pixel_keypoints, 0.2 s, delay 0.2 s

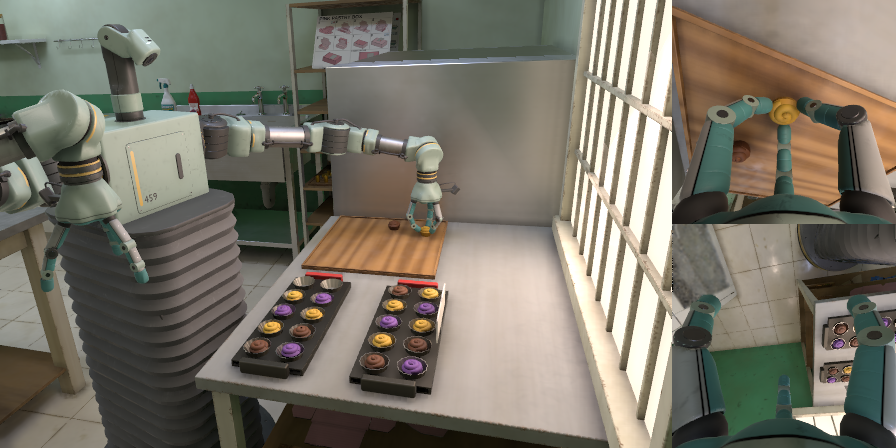R -380 72 838, 5 93 35, 81 -24 53, 142, tips 0 -82 147, 71 41 147, -71 41 147. L 279 10 1593, 5 93 35, 57 26 -78, 32, tips 0 25 146, 21 -12 146, -21 -12 146. Base. Camera 623, -5 -93 -35

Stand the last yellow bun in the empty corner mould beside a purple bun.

R252460500213587500317544500 L589445498592503502584498495t500498499i498501499m503502499 B500500500
